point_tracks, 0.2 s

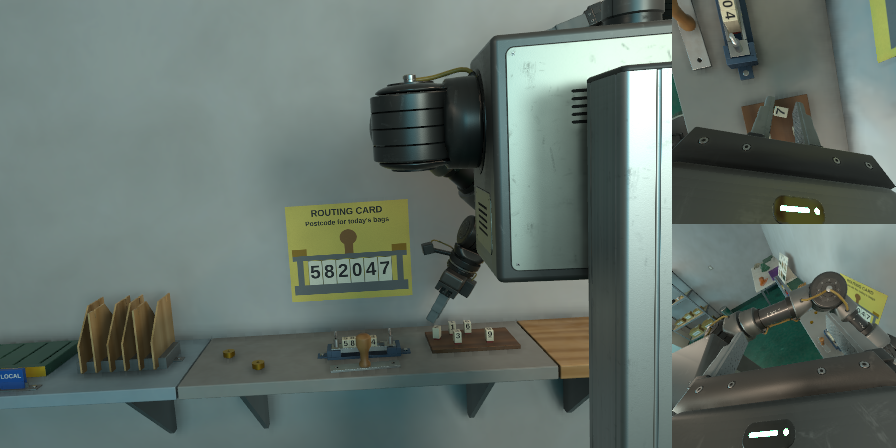R 339 -286 913, -92 33 22, 24 3 97, 110. L 223 204 1247, -40 86 32, 41 -14 90, 27. Base. Camera 451, -7 -99 -13
0: (614.5, 20.4, 0.887)
1: (544.8, 36.0, 0.850)
2: (535.6, 62.5, 0.976)
10: (458.6, 269.0, 1.209)
11: (436.0, 310.2, 1.268)
12: (430.9, 316.3, 1.226)
base: (0.000, 0.000, 0.000)

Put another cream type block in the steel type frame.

0: (614.6, 20.4, 0.887)
1: (544.9, 36.0, 0.850)
2: (535.7, 62.4, 0.976)
10: (458.7, 272.2, 1.210)
11: (436.2, 313.2, 1.269)
12: (431.1, 319.4, 1.227)
